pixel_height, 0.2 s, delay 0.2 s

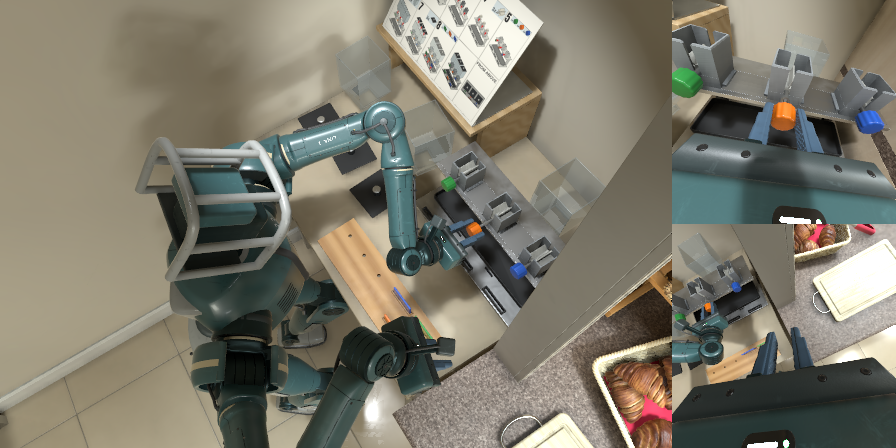R 77 949 192, 56 82 14, 26 -1 -96, 20. L 197 1208 536, 81 35 48, 51 0 -86, 30. Base. Camera 1392, -10 90 42, 99 11 0

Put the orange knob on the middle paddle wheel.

R440355443 L476226184500500500470 B500500500
